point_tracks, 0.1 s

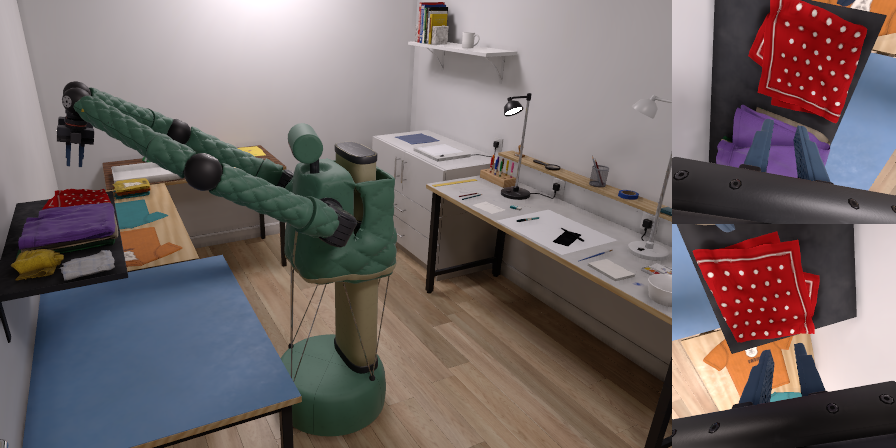R -941 -258 1928, -19 93 31, -89 -3 -45, 25. L -888 -208 1818, -19 93 31, 89 3 45, 25. Base. Camera 1065, 0 -92 -40
0: (75.1, 118.4, 1.891)
1: (80.8, 152.0, 1.938)
2: (66.7, 150.9, 1.918)
10: (75.0, 126.9, 1.781)
11: (80.9, 162.4, 1.828)
12: (66.0, 161.2, 1.808)
base: (0.000, 0.000, 0.000)

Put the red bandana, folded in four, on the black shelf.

0: (74.3, 119.0, 1.891)
1: (80.1, 152.6, 1.938)
2: (66.1, 151.5, 1.918)
10: (74.2, 127.6, 1.781)
11: (80.2, 163.0, 1.828)
12: (65.3, 161.9, 1.807)
base: (0.019, 0.000, -0.002)
